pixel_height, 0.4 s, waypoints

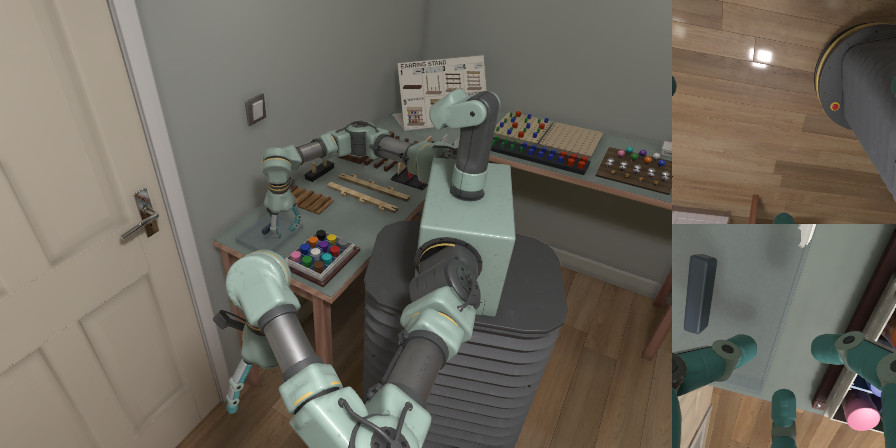R -185 891 1179, -3 100 4, 67 5 -74, 42, tips 0 -29 146, 25 14 146, -25 14 146. L -117 701 494, 0 100 0, -10 0 100, 142, tips 0 82 147, 71 -41 147, -71 -41 147. Base. Camera 966, -1 60 80, 100 2 0

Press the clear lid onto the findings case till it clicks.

R268220063502474503499t500500500i500500500m500500500 L275379265500501500500 B500500500
